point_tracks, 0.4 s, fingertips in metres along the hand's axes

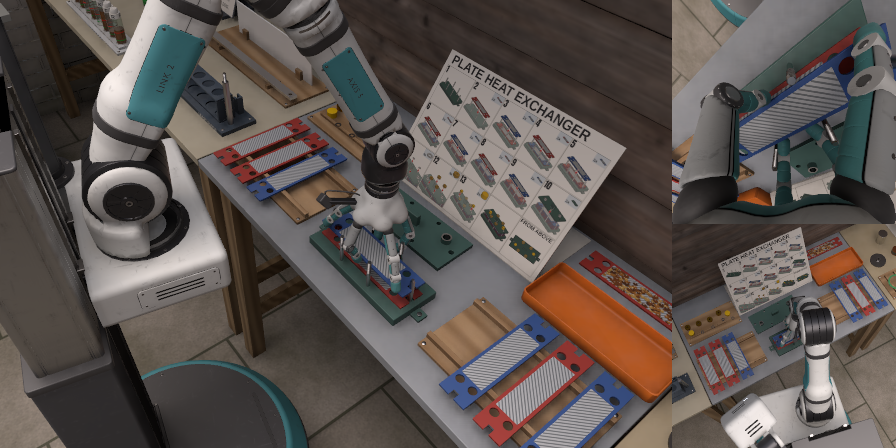R 71 45 1118, -5 72 70, 79 -39 46, 60, tips 0 -38 147, 101 -33 138, 22 31 147, -23 31 146, -101 -33 138. Base. Camera 886, 2 -70 -71
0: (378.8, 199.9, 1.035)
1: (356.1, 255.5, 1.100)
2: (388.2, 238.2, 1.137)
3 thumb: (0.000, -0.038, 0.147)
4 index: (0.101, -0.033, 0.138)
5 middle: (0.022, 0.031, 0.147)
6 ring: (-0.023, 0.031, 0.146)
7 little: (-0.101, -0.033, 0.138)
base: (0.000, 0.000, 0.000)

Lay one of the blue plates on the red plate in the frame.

0: (377.7, 210.1, 1.052)
1: (355.9, 264.0, 1.118)
2: (386.8, 247.1, 1.154)
4 index: (0.100, -0.032, 0.139)
6 ring: (-0.023, 0.030, 0.146)
7 little: (-0.100, -0.032, 0.139)
